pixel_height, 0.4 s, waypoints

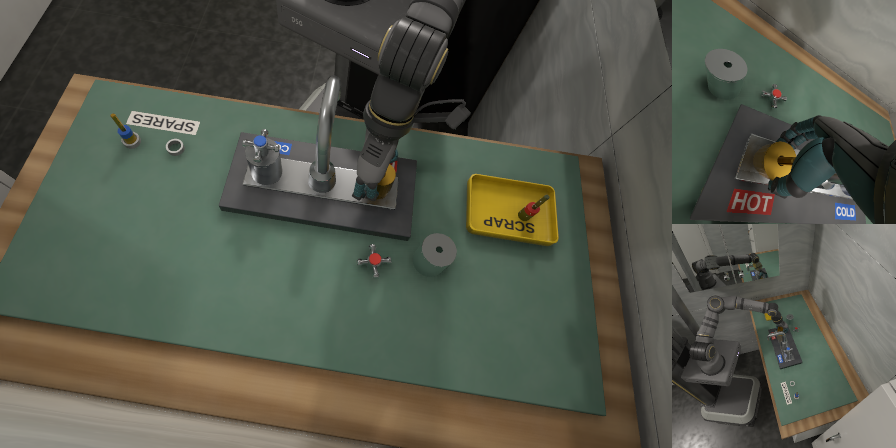R 97 537 307, 21 94 27, -54 35 -77, 36, tips 4 15 103, 22 64 105, 5 64 105. Base. Camera 616, 5 92 39, 100 -5 0

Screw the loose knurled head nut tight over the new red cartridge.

R379176079501615501481t509519496i497489498m500490498 B500500500
